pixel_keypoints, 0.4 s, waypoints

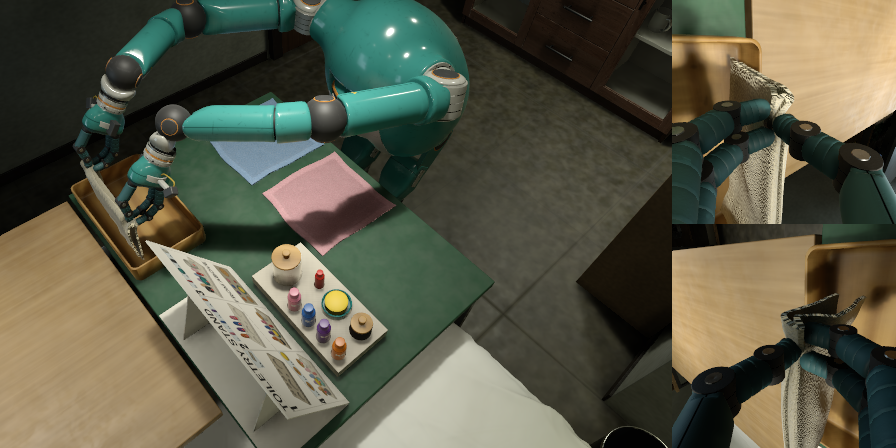R -575 -142 1169, -51 79 35, 54 -3 84, 0, tips 0 4 143, 12 20 145, -12 19 145. L -442 -17 1085, -52 78 35, -53 2 -84, 0, tips 0 1 144, 12 -17 144, -12 -14 146. Base. Camera 1057, 5 -58 -81

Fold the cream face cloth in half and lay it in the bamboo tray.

R269346504245411501254413501t500515490i500488496m500486495 L315422507287489501298490506t500484490i500508497m500517493
